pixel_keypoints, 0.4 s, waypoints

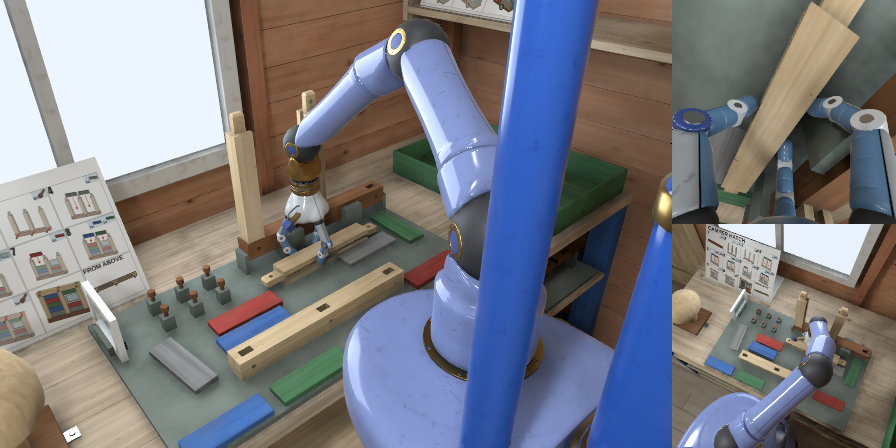R -57 57 1233, 4 85 52, -63 -39 68, 57, tips 0 -39 146, 30 17 145, -30 19 145. Base. Camera 1519, -3 -85 -53

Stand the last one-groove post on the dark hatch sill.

R470472503486556498461530508t500494501i510505501m490504501 B500500500
